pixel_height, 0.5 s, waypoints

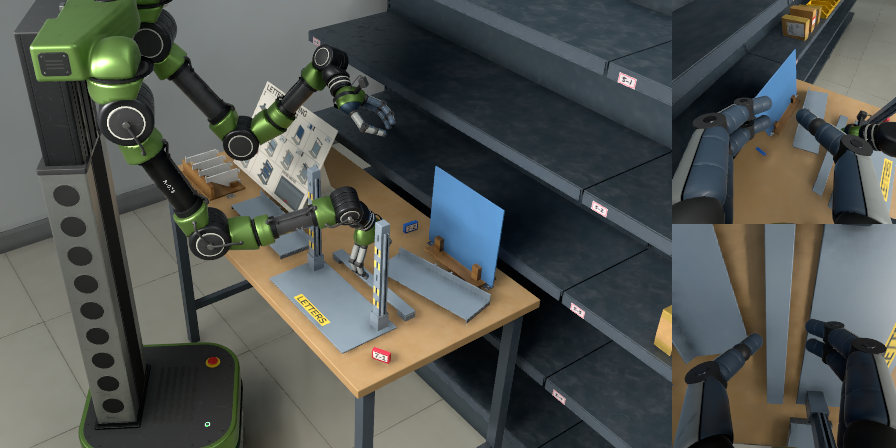R 89 1342 1739, 7 100 -5, -73 2 -68, 46, tips 0 -32 146, 12 31 147, -12 31 147. L 124 1015 1917, 79 52 -33, -47 17 -86, 26, tips 0 22 146, 12 -21 146, -12 -21 147. Base. Camera 1421, 0 57 82, 100 0 0

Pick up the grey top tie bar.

R372268059501516513500t500500500i500500500m500500500 L384126406500500500501t500500501i500500500m500500500 B500500500
